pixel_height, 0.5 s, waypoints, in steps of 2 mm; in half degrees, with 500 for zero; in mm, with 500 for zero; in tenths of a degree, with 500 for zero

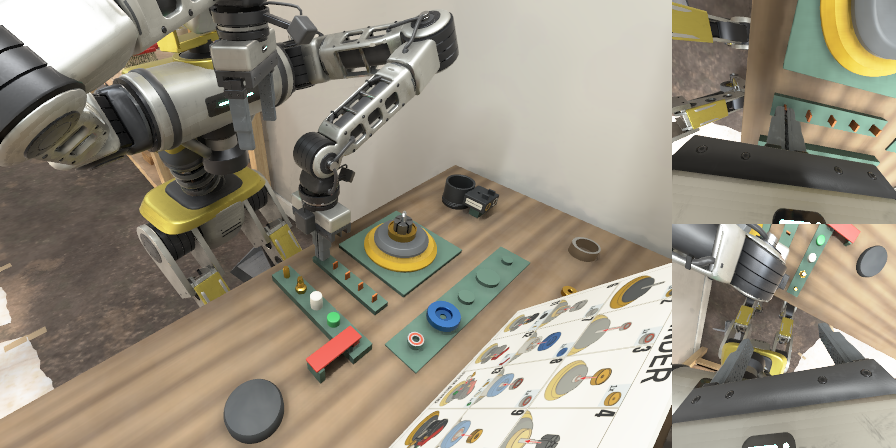R -118 218 505, 0 100 0, -16 0 -99, 92. L -32 478 507, 0 100 -1, 66 0 -75, 2. Base. Camera 1289, -1 63 78, 100 1 0

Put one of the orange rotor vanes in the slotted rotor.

R258125536500501500500 L326241418501502500498 B500500500
